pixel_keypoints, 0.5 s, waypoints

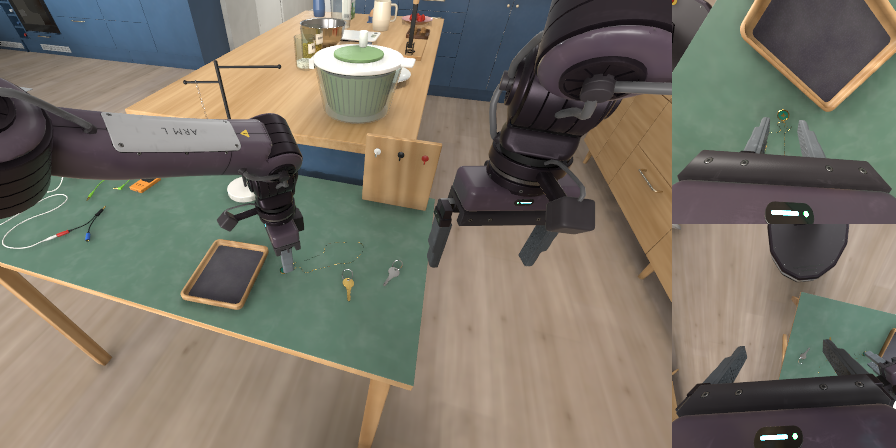R 185 40 403, 0 73 69, -100 1 -1, 110. L -107 71 662, 0 73 69, -40 -63 67, 40. Base. Camera 543, 0 -73 -69

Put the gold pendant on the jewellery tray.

R680428500 L439502524443550518450577527 B500500500
